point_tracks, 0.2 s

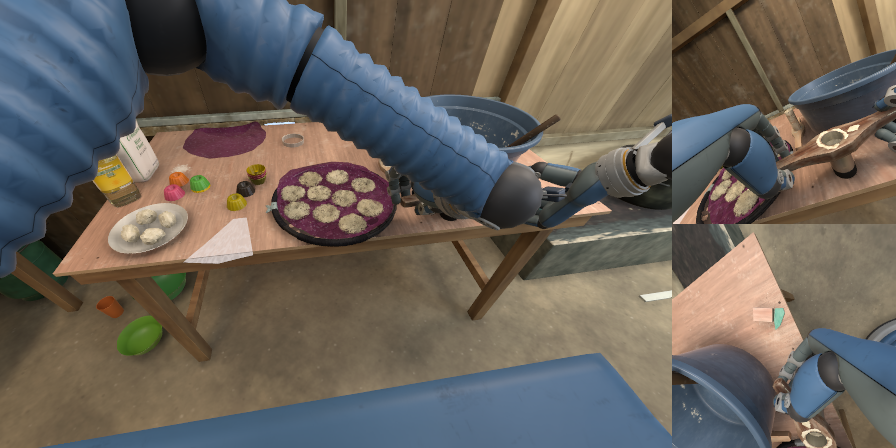R 442 -107 704, -58 -35 73, 25 78 57, 14, tips 27 53 197, 37 93 199, 7 93 199, -22 91 194. L 199 -60 650, 1 39 92, 28 88 -37, 18, tips 26 -51 198, 37 -98 200, 7 -94 199, -22 -90 194. Camera 501, 0 -72 -70
0: (556.4, 194.8, 0.616)
1: (503.0, 176.8, 0.694)
2: (501.6, 187.9, 0.714)
3: (0.027, 0.053, 0.197)
4: (0.037, 0.093, 0.199)
5: (0.007, 0.093, 0.199)
6: (-0.022, 0.091, 0.194)
10: (432.7, 170.2, 0.539)
11: (419.5, 205.1, 0.642)
12: (413.3, 191.7, 0.657)
13: (0.026, -0.051, 0.198)
14: (0.037, -0.098, 0.200)
15: (0.007, -0.094, 0.199)
16: (-0.022, -0.090, 0.194)

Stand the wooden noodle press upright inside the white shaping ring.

0: (559.1, 193.7, 0.607)
1: (504.5, 178.0, 0.690)
2: (503.7, 184.6, 0.701)
3: (0.030, 0.082, 0.187)
4: (0.036, 0.076, 0.193)
5: (0.008, 0.084, 0.195)
6: (-0.022, 0.085, 0.192)
10: (434.0, 168.5, 0.531)
11: (419.1, 201.4, 0.637)
12: (415.3, 193.1, 0.646)
13: (0.029, -0.081, 0.188)
14: (0.036, -0.078, 0.193)
15: (0.007, -0.085, 0.196)
